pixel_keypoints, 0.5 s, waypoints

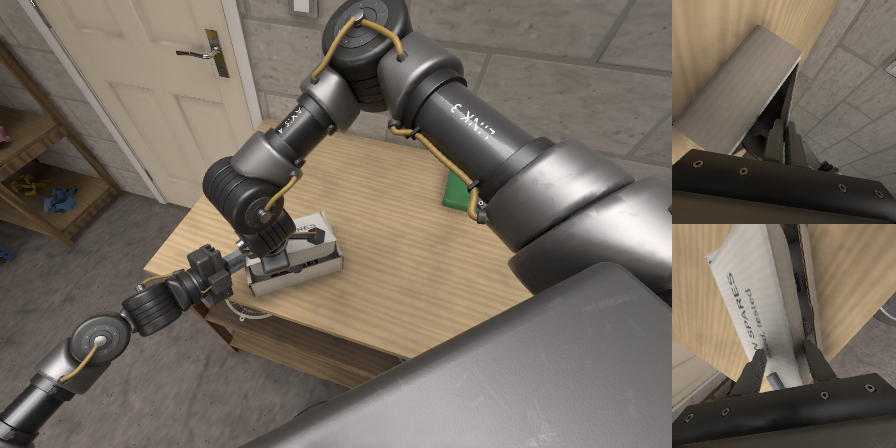R -133 63 654, -12 28 95, 31 92 -24, 51. L -186 62 664, 66 -42 62, -7 -86 -50, 5. Base. Head -24 53. Camera 665, 0 -61 -80

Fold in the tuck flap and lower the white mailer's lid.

R435530509435524506442566512 L367592511416542508418551504 B500500500
